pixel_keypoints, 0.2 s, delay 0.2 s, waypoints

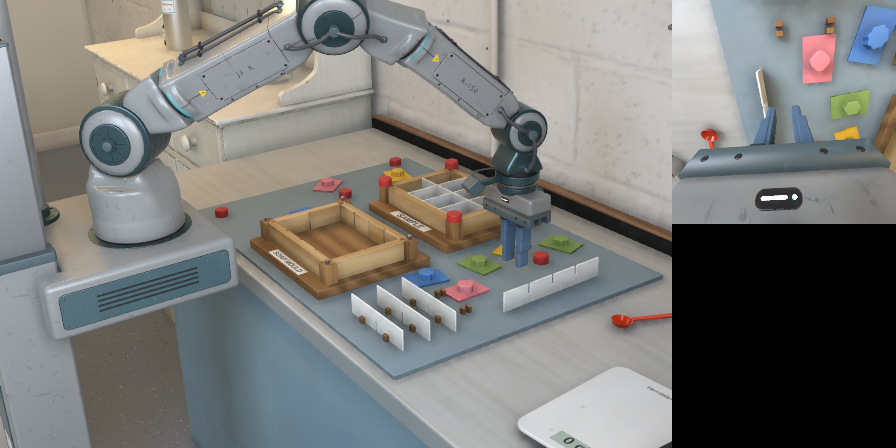R 296 53 1514, 5 92 40, -53 -31 79, 21. Base. Camera 742, -5 -92 -39

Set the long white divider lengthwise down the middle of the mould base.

R696451495704558494686546495 B500500500
